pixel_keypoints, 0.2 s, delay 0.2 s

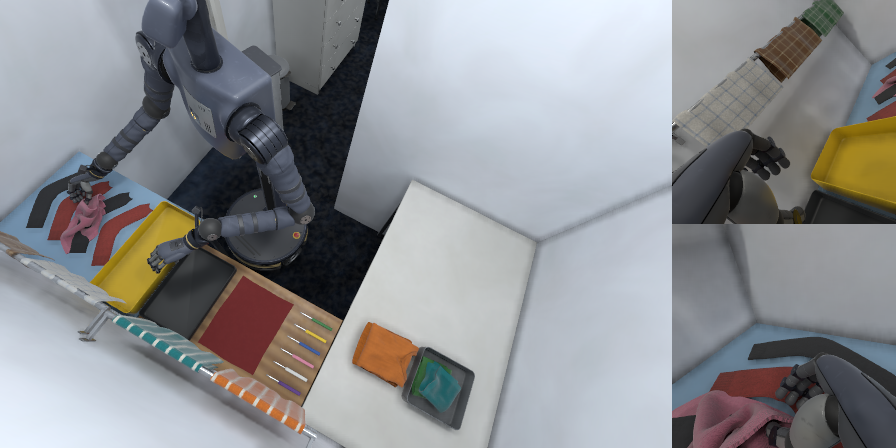R -1079 -98 1268, -22 92 32, -98 -22 -4, 28, tips 15 25 124, 21 68 125, 4 68 125, -12 69 121, -27 71 109. L -586 128 1038, -48 60 64, 77 -6 63, 46, tips 15 -16 124, 21 -78 125, 4 -77 125, -13 -78 121, -28 -80 109. Base. Camera 2085, 12 -37 -92

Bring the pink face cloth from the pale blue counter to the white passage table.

R245424499250467499242464499t500504501i500494500m500493500r500494500l500493500 L335525500340552497322556503t500500500i500500500m500500500r500500500l500500500 B500500500
